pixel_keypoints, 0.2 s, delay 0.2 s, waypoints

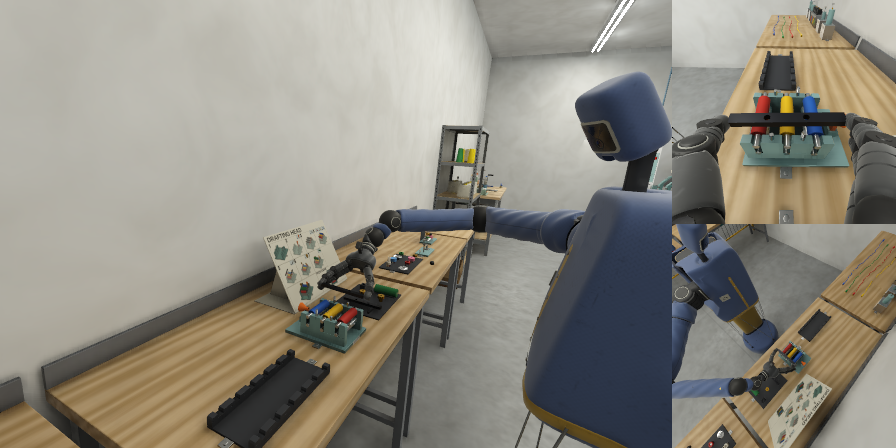R 33 220 1160, -44 64 -64, -87 -11 48, 152, tips 0 -84 179, 15 89 178, -15 101 174. Base. Camera 1455, 5 -98 -21

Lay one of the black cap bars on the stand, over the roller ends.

R522565502530609503489596502t500519504i500473507m500500500 B500501500
